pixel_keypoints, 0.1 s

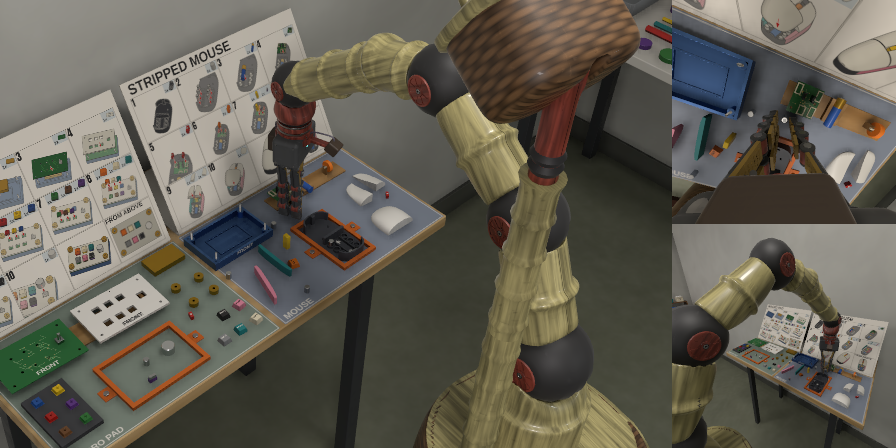R -82 -39 1978, -4 74 67, 36 -61 70, 17. Base. Camera 1327, 6 -74 -67

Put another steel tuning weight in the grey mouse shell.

R457396500454475502459462498
